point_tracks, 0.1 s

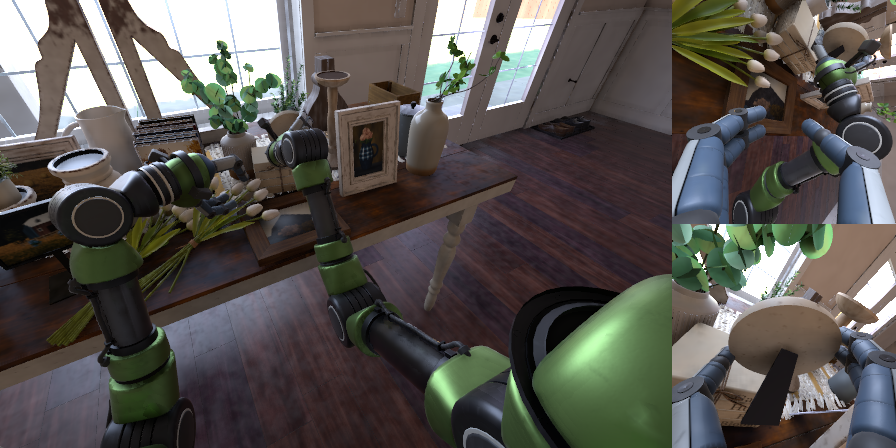R -129 -247 799, -5 -59 80, 78 -52 -34, 108, tips 0 -62 146, 12 64 147, -12 63 147. L -196 -68 569, 30 0 95, 59 -79 -18, 39, tips 0 29 146, 12 -28 147, -12 -28 147. Camera 1290, 0 -76 -65
0: (283.2, 148.9, 0.702)
1: (270.6, 146.1, 0.821)
2: (305.1, 116.1, 0.777)
3: (0.000, -0.062, 0.146)
4: (0.012, 0.064, 0.147)
5: (-0.012, 0.063, 0.147)
10: (184.1, 178.7, 0.454)
11: (241.2, 175.3, 0.564)
12: (224.9, 200.1, 0.574)
13: (0.000, 0.029, 0.146)
14: (0.012, -0.028, 0.147)
15: (-0.012, -0.028, 0.147)

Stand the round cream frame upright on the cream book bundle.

0: (283.0, 148.5, 0.707)
1: (272.5, 144.1, 0.823)
2: (302.9, 117.8, 0.784)
3: (0.000, -0.025, 0.145)
4: (0.012, 0.032, 0.148)
5: (-0.012, 0.032, 0.148)
10: (184.0, 178.7, 0.454)
11: (241.2, 175.2, 0.563)
12: (224.8, 200.2, 0.574)
